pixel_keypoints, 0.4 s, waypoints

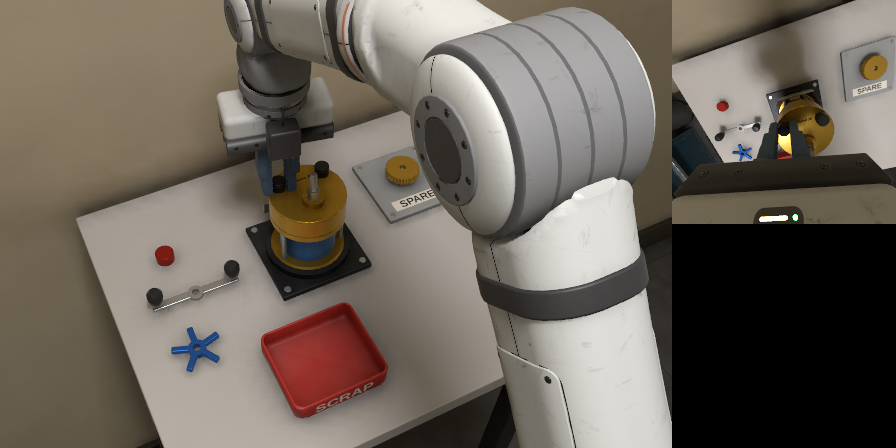R -64 -49 876, -3 64 77, 96 -19 19, 16. Camera 763, 3 -64 -77

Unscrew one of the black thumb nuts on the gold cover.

R439310501438442498445423504
